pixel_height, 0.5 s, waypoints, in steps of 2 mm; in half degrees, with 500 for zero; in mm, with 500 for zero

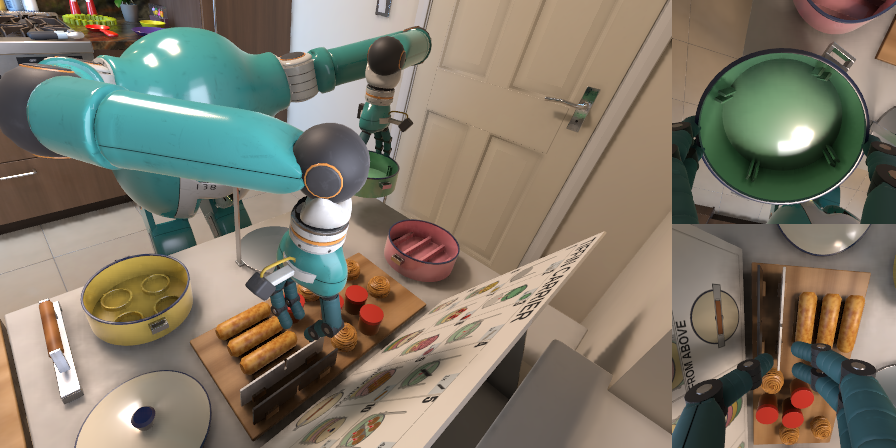R -1 374 303, -5 100 4, -75 -7 65, 17, tips 0 -19 146, 12 15 147, -12 15 147. L 116 353 755, 1 100 -1, -56 0 -83, 126, tips 0 81 142, 12 -81 142, -12 -81 142. Camera 1283, 7 57 82, 99 -12 0

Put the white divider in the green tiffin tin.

R298330448500513500496t500503500i500499500m500499500 L367136507500541500500t500464509i500527508m500526508
